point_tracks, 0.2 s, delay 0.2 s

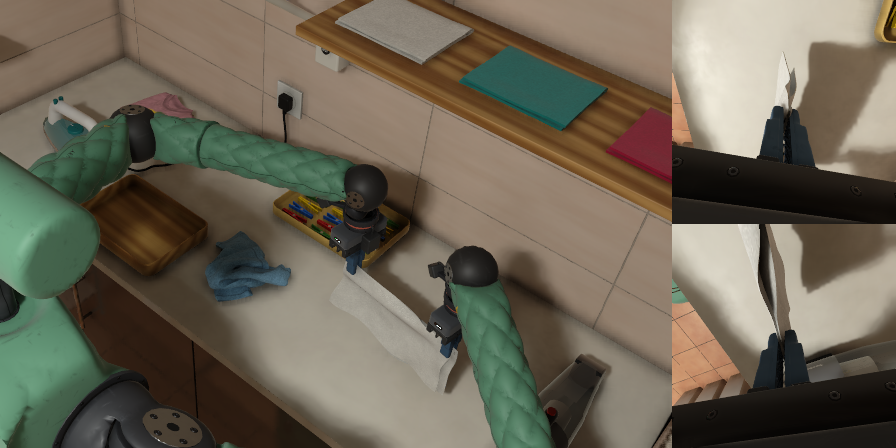R 210 232 1467, -8 73 68, 75 -41 53, 4. L 37 86 1602, -8 73 67, 74 -41 53, 4. Base. Camera 1340, 8 -73 -68
0: (460.3, 305.0, 1.386)
1: (443.5, 350.6, 1.461)
2: (452.3, 344.1, 1.474)
10: (358.8, 221.8, 1.521)
11: (357.4, 262.6, 1.609)
12: (348.9, 267.8, 1.596)
base: (0.000, 0.000, 0.000)

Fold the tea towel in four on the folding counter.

0: (445.6, 313.5, 1.371)
1: (428.2, 358.3, 1.447)
2: (440.2, 353.5, 1.458)
10: (369.9, 217.9, 1.535)
11: (367.6, 259.5, 1.620)
12: (359.1, 262.3, 1.612)
